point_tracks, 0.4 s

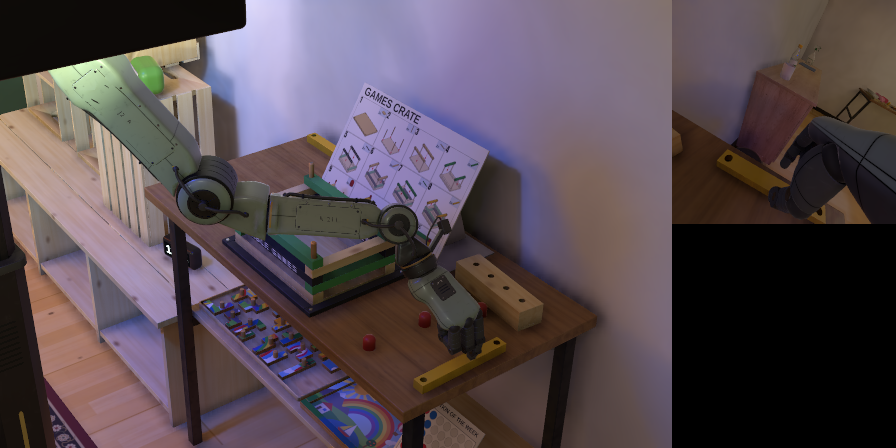R 230 222 2000, 14 79 60, 60 42 -68, 18, tips 19 30 148, 20 83 150, 8 52 89, -13 48 79. Base. Camera 1289, 0 -85 -52
0: (455.4, 294.9, 1.928)
1: (453.1, 338.6, 2.013)
2: (467.1, 348.7, 1.987)
3: (0.019, 0.030, 0.148)
4: (0.020, 0.083, 0.150)
5: (0.008, 0.052, 0.089)
6: (-0.013, 0.048, 0.079)
base: (0.000, 0.000, 0.000)

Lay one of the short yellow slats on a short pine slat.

0: (455.0, 308.0, 1.944)
1: (452.7, 350.8, 2.029)
2: (466.7, 361.1, 2.003)
3: (0.019, 0.030, 0.149)
4: (0.020, 0.082, 0.150)
6: (-0.013, 0.049, 0.079)
